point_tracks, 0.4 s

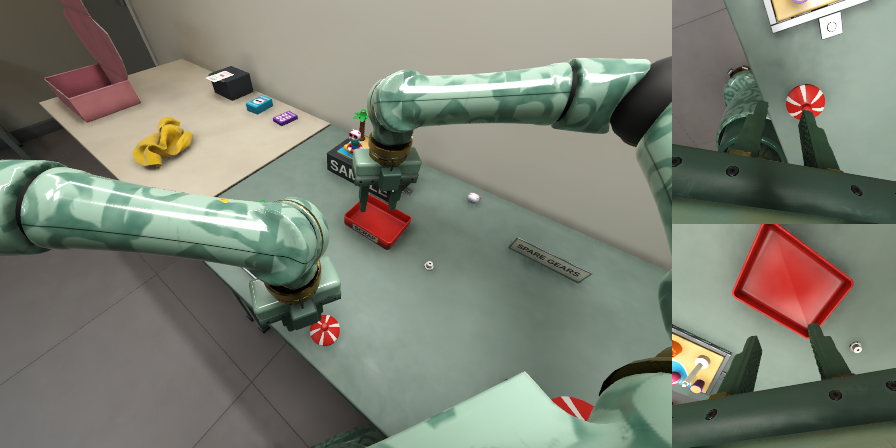R 85 -41 542, -2 64 77, 100 -6 7, 50. L -53 151 427, 0 65 76, 94 -27 23, 34. Base. Head -20 50. Camera 497, 0 -64 -77
0: (386.6, 153.8, 0.449)
1: (359.8, 204.0, 0.539)
2: (393.4, 202.1, 0.544)
10: (293.7, 280.4, 0.336)
11: (318.0, 311.0, 0.433)
12: (285.9, 322.6, 0.421)
base: (0.000, 0.000, 0.000)
head: (-0.349, 0.874)

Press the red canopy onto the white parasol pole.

0: (437.9, 146.8, 0.492)
1: (405.0, 190.4, 0.590)
2: (437.0, 196.6, 0.579)
10: (319.9, 276.6, 0.342)
11: (338.6, 307.1, 0.440)
12: (307.6, 318.6, 0.428)
